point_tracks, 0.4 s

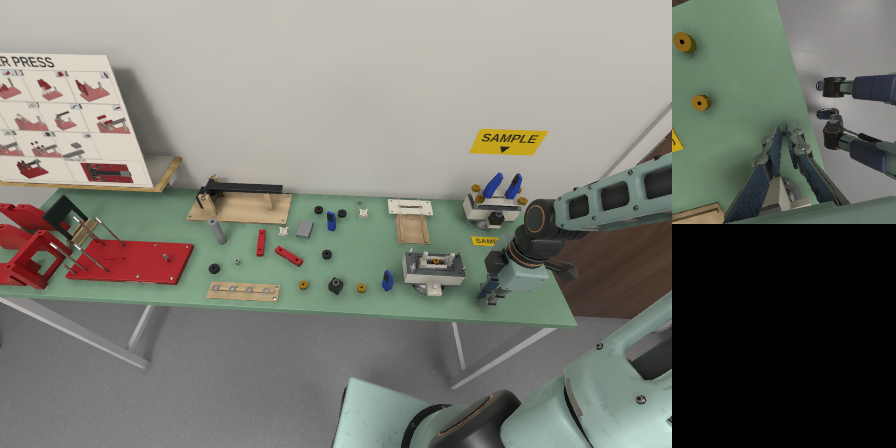R 352 172 672, 0 64 77, -11 76 -64, 11. Base. Camera 653, 0 -64 -77
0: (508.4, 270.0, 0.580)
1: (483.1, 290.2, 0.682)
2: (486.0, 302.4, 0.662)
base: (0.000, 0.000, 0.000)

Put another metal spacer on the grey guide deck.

0: (516.9, 261.0, 0.553)
1: (489.8, 285.6, 0.652)
2: (491.9, 293.7, 0.639)
